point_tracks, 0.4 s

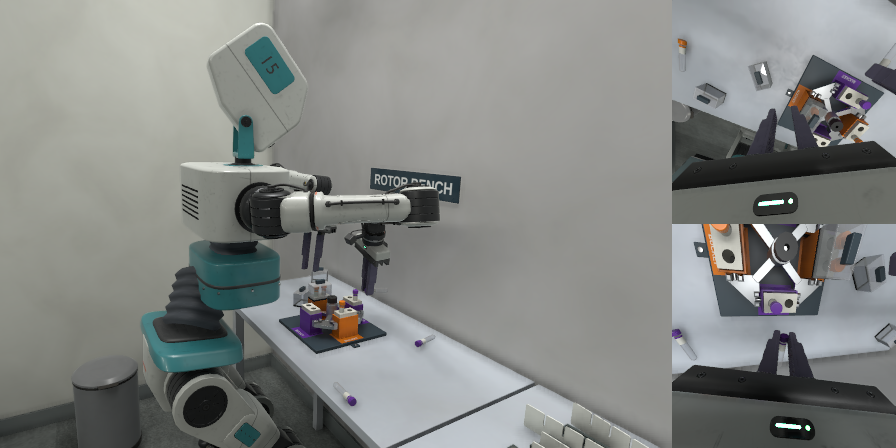R 98 201 1320, -6 90 43, -43 -41 80, 15. L -81 135 1355, -12 99 12, 90 16 -40, 28. Base. Camera 1232, 3 -98 -18
0: (370.2, 254.1, 1.268)
1: (369.4, 290.9, 1.306)
2: (363.8, 284.8, 1.334)
10: (313.7, 228.2, 1.341)
11: (316.1, 266.9, 1.345)
12: (302.8, 263.9, 1.365)
base: (0.000, 0.000, 0.000)

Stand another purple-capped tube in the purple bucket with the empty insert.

0: (368.2, 238.2, 1.207)
1: (351.2, 269.1, 1.268)
2: (351.8, 261.7, 1.293)
10: (305.4, 230.5, 1.427)
11: (303.3, 266.3, 1.442)
12: (289.9, 263.7, 1.424)
